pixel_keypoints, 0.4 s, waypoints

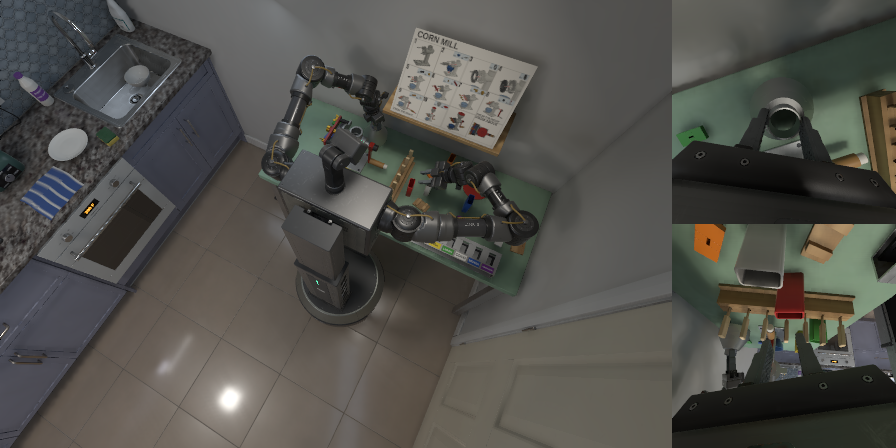R 376 -202 1509, -59 -3 81, -24 96 -15, 32. L 193 -479 1669, 23 27 93, 51 79 -35, 43. Base. Camera 1489, -5 -38 -92

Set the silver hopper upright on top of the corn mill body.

R608425501586420501584437501 L529325492543353475537347482 B500500500
